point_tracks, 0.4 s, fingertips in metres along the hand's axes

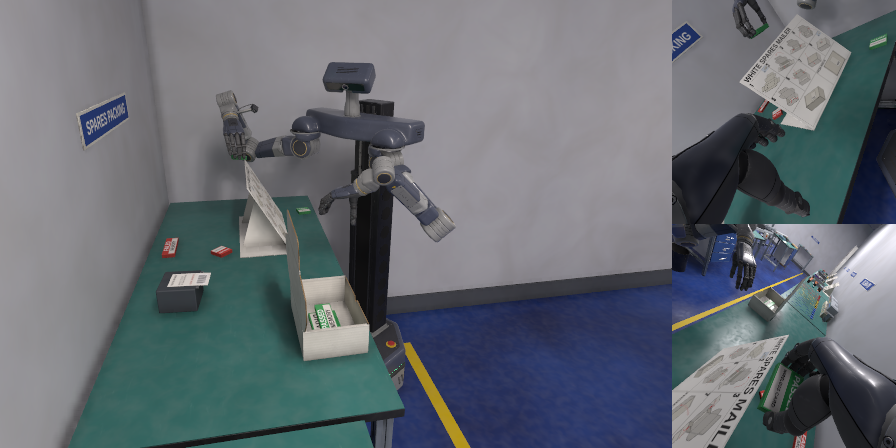R -364 -265 1705, 7 97 25, 33 21 -92, 64, tips 15 7 124, 21 86 125, 3 87 125, -13 87 122, -28 88 110. L 11 -28 1487, -20 87 45, 87 37 -33, 91, tips 15 6 125, 21 -100 125, 4 -100 125, -13 -101 121, -28 -99 105. Base. Camera 1552, 1 -93 -38
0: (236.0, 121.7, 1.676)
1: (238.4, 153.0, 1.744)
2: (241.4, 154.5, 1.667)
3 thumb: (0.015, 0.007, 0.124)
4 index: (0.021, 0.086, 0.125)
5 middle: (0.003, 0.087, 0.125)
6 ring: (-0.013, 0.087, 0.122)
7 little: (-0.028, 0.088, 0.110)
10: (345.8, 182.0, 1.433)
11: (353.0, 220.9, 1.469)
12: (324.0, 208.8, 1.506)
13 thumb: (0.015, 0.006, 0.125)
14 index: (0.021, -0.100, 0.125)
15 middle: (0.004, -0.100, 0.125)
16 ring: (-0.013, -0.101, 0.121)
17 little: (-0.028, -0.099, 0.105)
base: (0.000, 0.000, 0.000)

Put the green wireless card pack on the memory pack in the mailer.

0: (256.0, 103.9, 1.632)
1: (257.2, 137.4, 1.686)
2: (264.2, 136.7, 1.628)
3 thumb: (0.015, 0.032, 0.121)
4 index: (0.021, 0.072, 0.124)
5 middle: (0.004, 0.079, 0.124)
6 ring: (-0.012, 0.083, 0.121)
7 little: (-0.028, 0.089, 0.110)
10: (345.9, 182.0, 1.433)
11: (353.0, 220.9, 1.469)
12: (324.1, 208.8, 1.506)
14 index: (0.021, -0.101, 0.125)
15 middle: (0.004, -0.101, 0.125)
17 little: (-0.028, -0.100, 0.105)
